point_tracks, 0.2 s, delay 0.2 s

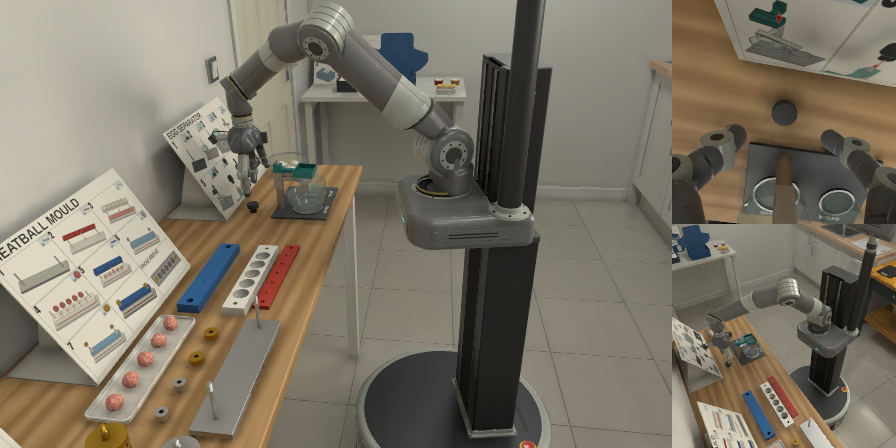R -253 -123 1598, 5 89 45, 5 -45 89, 73, tips 0 -49 175, 30 125 157, 0 47 178, -30 122 160. Base. Camera 1556, -5 -89 -45
0: (244.4, 142.4, 1.544)
1: (246.2, 187.6, 1.557)
2: (252.3, 175.4, 1.640)
3: (0.000, -0.049, 0.175)
4: (0.030, 0.125, 0.157)
5: (0.000, 0.047, 0.178)
6: (-0.030, 0.122, 0.160)
base: (0.000, 0.000, 0.000)

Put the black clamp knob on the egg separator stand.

0: (244.5, 142.8, 1.545)
1: (246.3, 187.6, 1.560)
2: (252.2, 176.0, 1.639)
3: (0.000, -0.045, 0.175)
5: (0.000, 0.043, 0.178)
6: (-0.030, 0.125, 0.157)
